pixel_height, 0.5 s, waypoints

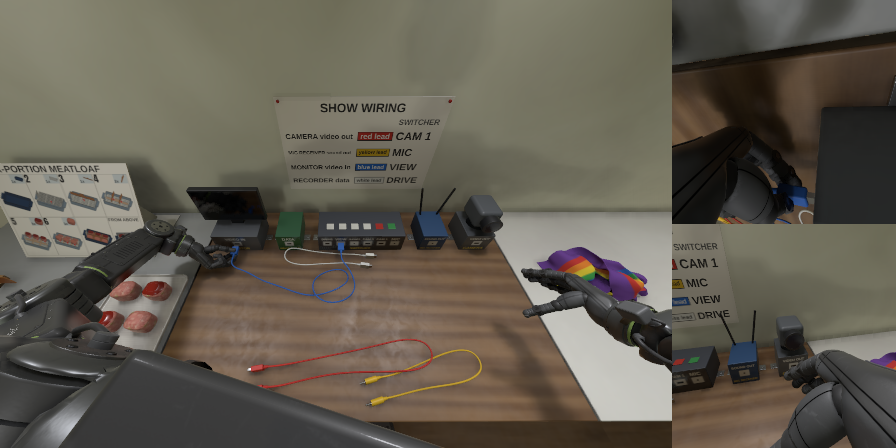R 389 432 192, -58 76 29, 49 4 87, 81, tips 13 -10 103, 18 89 104, 3 90 105, -11 90 102, -24 88 86. L -329 601 399, 90 18 40, -8 -82 56, 2, tips 4 -31 103, 20 -41 105, 7 -50 106, -8 -34 49, -15 -29 51. Base. Camera 638, 0 76 65, 100 0 0

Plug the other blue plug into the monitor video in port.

R528291207t500500500i500500500 L232250038497501499498t516460473i493520488m496523486r499500500l501500500 B500500500
